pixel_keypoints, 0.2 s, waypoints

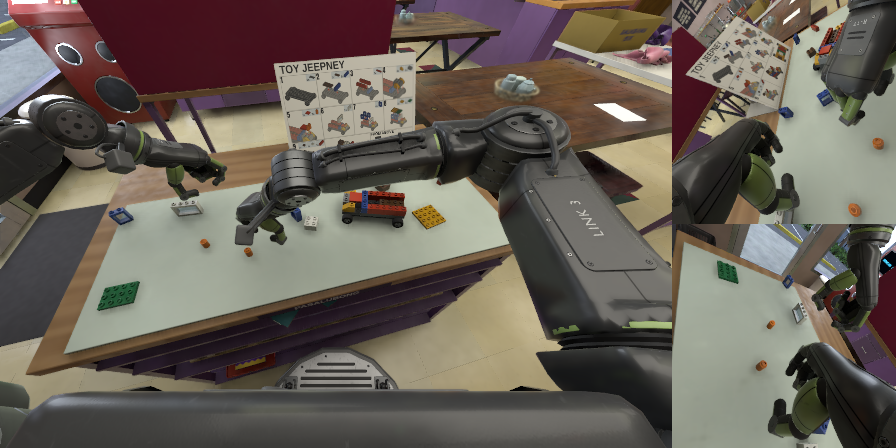R -156 27 499, 1 61 79, -89 -36 28, 22, tips 16 21 107, 17 72 108, 6 44 74, -10 40 66, -22 40 59. L -294 -76 512, 1 61 79, -70 56 -43, 19, tips 16 -23 107, 17 -71 108, 6 -44 74, -10 -41 66, -21 -39 60. Base. Head 0 52. Camera 476, 0 -61 -79

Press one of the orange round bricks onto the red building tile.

R387482525414537523402530517t500500500i500500500m500500500r500500500l500500500 L342384510363460508379447508t500500500i500499500m500500500r500500500l500500500 B500500500
